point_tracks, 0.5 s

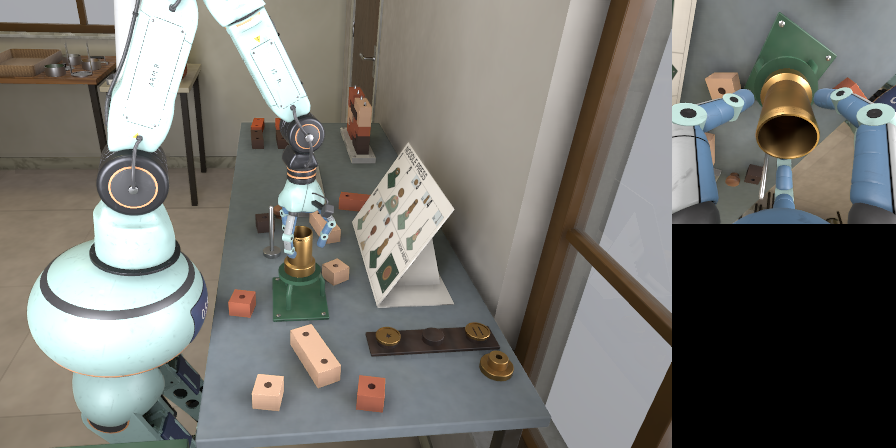R -75 39 1116, -4 88 48, -99 3 -13, 68, tips 0 -42 146, 37 21 146, -36 21 146. Base. Camera 728, 4 -87 -48
0: (300.5, 191.0, 1.058)
1: (320.5, 240.5, 1.122)
2: (279.7, 242.0, 1.110)
3: (0.000, -0.042, 0.146)
4: (0.037, 0.021, 0.146)
5: (-0.036, 0.021, 0.146)
base: (0.000, 0.000, 0.000)

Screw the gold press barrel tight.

0: (300.5, 190.9, 1.058)
1: (315.6, 241.0, 1.119)
2: (284.6, 241.4, 1.113)
3: (0.000, -0.030, 0.144)
4: (0.022, 0.013, 0.143)
5: (-0.023, 0.013, 0.143)
